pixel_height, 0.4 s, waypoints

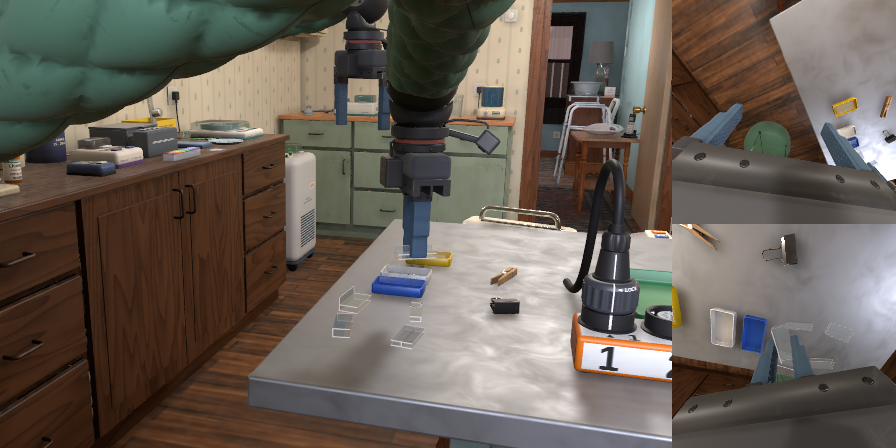R 102 218 809, 0 100 0, 18 0 -98, 19. L 47 90 1181, 0 100 0, 59 0 -81, 110. Camera 300, 0 23 97, 100 -1 0

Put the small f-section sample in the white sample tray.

R408233076501536499492 L361120210500500500500
